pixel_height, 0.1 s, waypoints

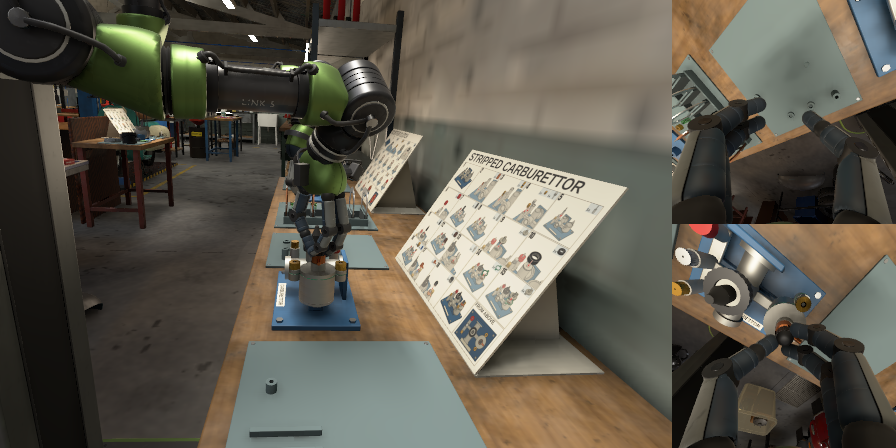R -19 211 582, 0 100 0, 73 0 -69, 6, tips 0 -14 143, 12 15 146, -12 3 144. L -50 186 878, 14 97 19, -56 24 -79, 40, tips 0 29 146, 12 -28 146, -12 -28 146. Base. Camera 331, 2 28 96, 100 -6 0

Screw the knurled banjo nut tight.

R316244120500571499494t500512495i500485494m500497500 L309190145499501501501t500500500i500500500m500500500 B500500500
